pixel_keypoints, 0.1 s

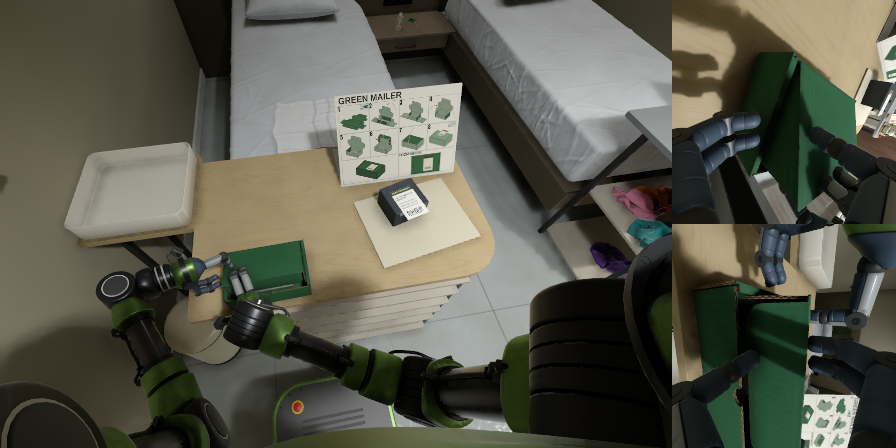R -235 151 795, -39 -42 82, -20 -83 -52, 46, tips 0 -33 130, 12 30 130, -12 31 131. L -297 134 829, 53 14 84, 68 -66 -31, 47, tips 0 33 130, 12 -31 130, -12 -31 131. Base. Head -10 58. Camera 864, 0 -53 -85

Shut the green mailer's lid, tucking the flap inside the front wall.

R418637483414602482405577487t500501500i500498499m500500500 L351584511398569512386587512t500499500i500500500m500500500 B500500500 E501500
